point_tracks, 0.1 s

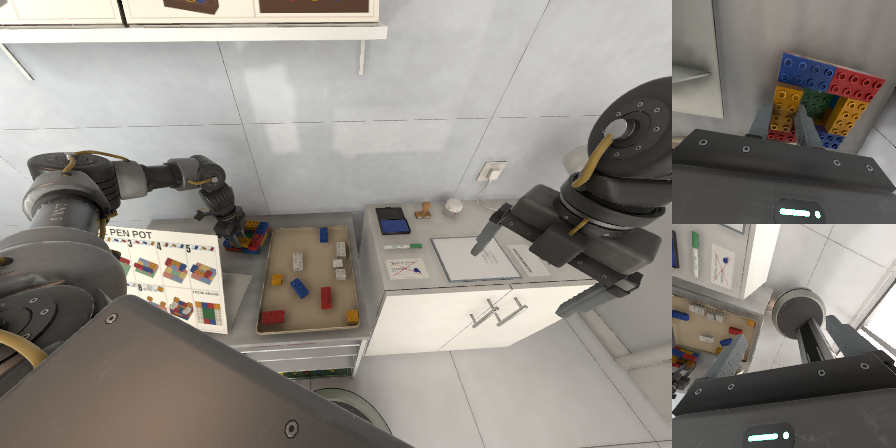R 263 73 322, 0 69 73, 60 58 -55, 110. L -348 58 809, 0 68 73, 14 -72 67, 30. Base. Camera 688, 0 -68 -73
0: (586.4, 214.1, 0.235)
1: (475.6, 244.9, 0.358)
2: (571.4, 309.8, 0.286)
10: (226.7, 215.6, 0.721)
11: (241.5, 233.8, 0.826)
12: (235.5, 244.6, 0.792)
base: (0.000, 0.000, 0.000)

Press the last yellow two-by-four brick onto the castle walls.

0: (586.4, 214.2, 0.235)
1: (475.6, 245.0, 0.358)
2: (571.3, 309.9, 0.286)
10: (227.5, 217.4, 0.728)
11: (241.5, 236.3, 0.829)
12: (236.8, 244.7, 0.802)
